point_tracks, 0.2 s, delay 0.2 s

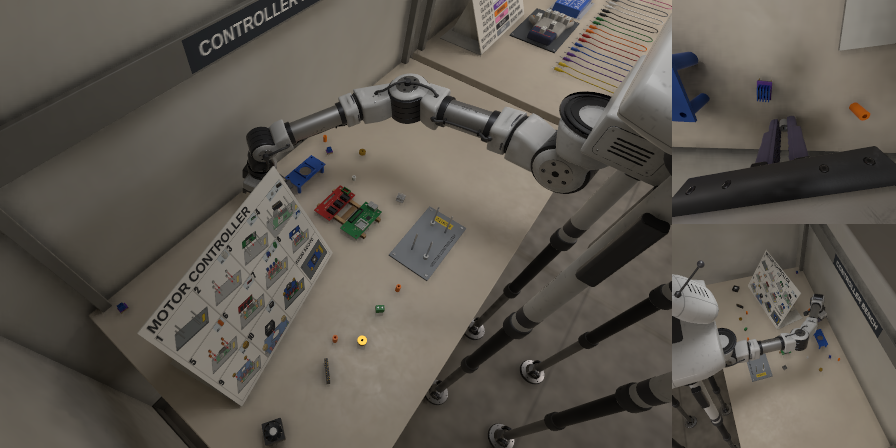R -222 -80 1117, -20 50 84, -35 77 -54, 11. Base. Camera 900, 2 -56 -83
0: (259.5, 169.7, 1.015)
1: (260.5, 191.4, 1.125)
2: (255.6, 199.3, 1.108)
base: (0.000, 0.000, 0.000)

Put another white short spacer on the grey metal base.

0: (267.8, 155.2, 0.975)
1: (267.1, 180.5, 1.082)
2: (263.9, 185.7, 1.071)
